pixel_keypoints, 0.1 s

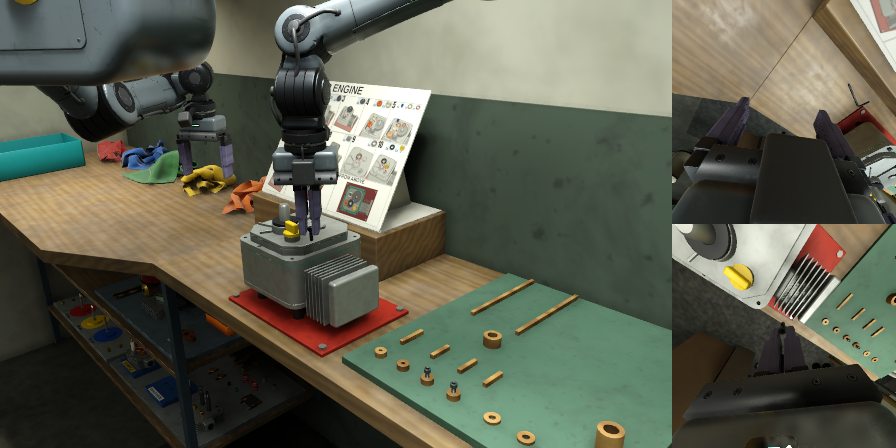R -42 2 923, 4 94 34, 100 -1 -7, 9. L -291 -121 1325, 4 94 34, 94 8 -34, 94. Base. Camera 521, -4 -94 -34

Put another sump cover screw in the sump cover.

R456384521453495516468492524 L365340500 B500500500
